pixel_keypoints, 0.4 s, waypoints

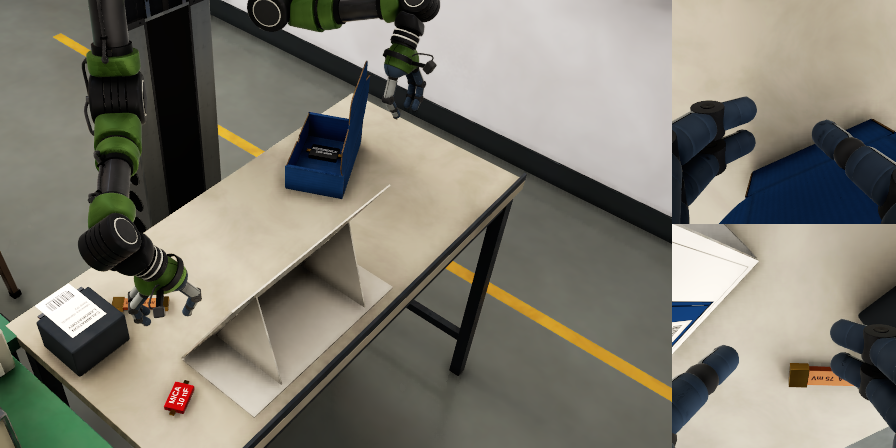R -314 163 1415, -9 63 77, -98 10 -19, 57, tips 0 -38 146, 12 37 146, -12 37 147. L 154 -265 1738, 10 81 58, -68 48 -55, 35, tips 0 26 146, 12 -25 147, -12 -25 147. Base. Camera 2012, 5 -72 -69

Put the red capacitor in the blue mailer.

R294676433326735431279723443t500499500i500500500m500500500 L564252500560331501573319499t500500500i500500500m500500500
